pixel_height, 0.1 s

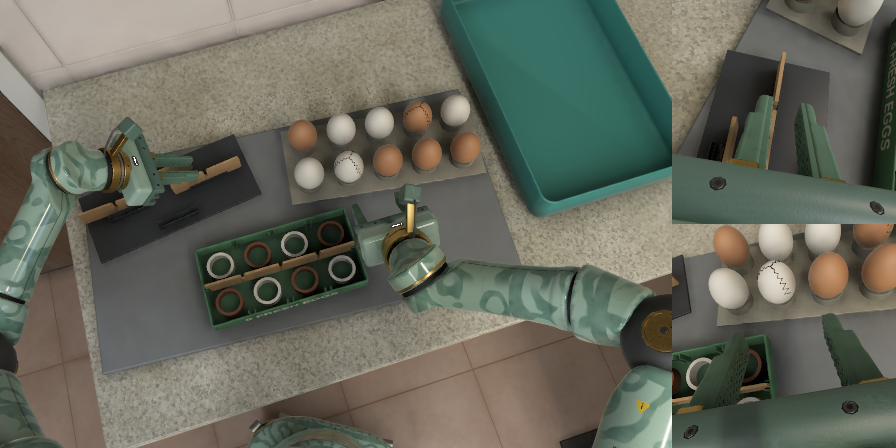R 63 886 336, -22 65 72, 96 0 29, 60. L -261 946 429, 69 65 31, 42 -1 -91, 20. Base. Camera 1044, 0 94 33, 100 0 0

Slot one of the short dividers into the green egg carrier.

R378206158 L185166095500499501500 B500500500
